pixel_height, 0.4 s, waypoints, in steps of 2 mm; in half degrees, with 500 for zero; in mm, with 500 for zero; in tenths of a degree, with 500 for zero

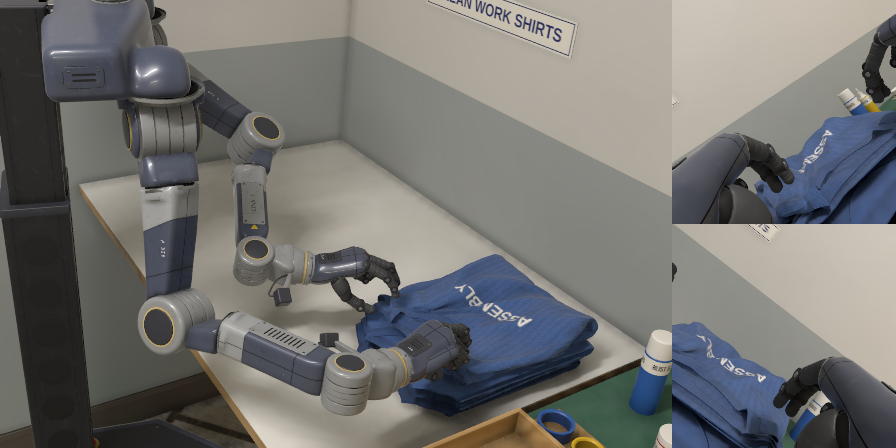R 233 791 1033, 56 70 44, 55 -71 43, 40, tips 15 20 124, 24 74 126, 6 74 125, -10 40 66, -21 39 59. L 133 792 1200, 70 71 7, -70 71 -6, 39, tips 15 -20 125, 23 -74 125, 6 -74 125, -10 -40 66, -21 -39 59. Base. Camera 1692, 3 47 88, 100 -7 0

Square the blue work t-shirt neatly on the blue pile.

R440345468489499513501t500499500i500500500m500500500r500500500l501500499 L373284467498500517500t500500500i500500500m500500500l501500500
